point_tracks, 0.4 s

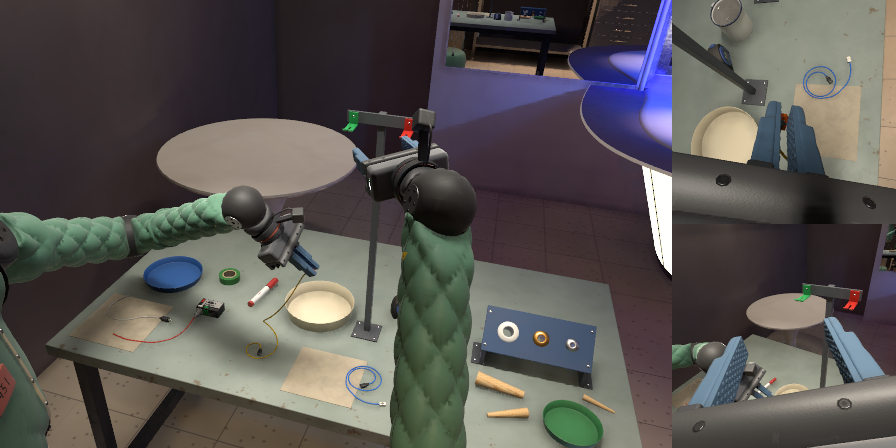R 72 -114 862, -26 -43 86, 95 -26 16, 69. L -54 97 1219, 64 63 45, -33 75 -58, 8. Camera 977, 3 -87 -50
0: (411.3, 177.5, 0.759)
1: (354.5, 156.3, 0.855)
2: (408.6, 142.6, 0.869)
10: (272.5, 233.4, 1.165)
11: (308.0, 272.4, 1.211)
12: (312.5, 262.3, 1.227)

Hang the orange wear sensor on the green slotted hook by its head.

0: (395.0, 189.9, 0.819)
1: (348.3, 166.3, 0.916)
2: (391.4, 158.0, 0.930)
10: (270.7, 206.0, 1.145)
11: (317.5, 236.5, 1.184)
12: (318.8, 229.4, 1.197)
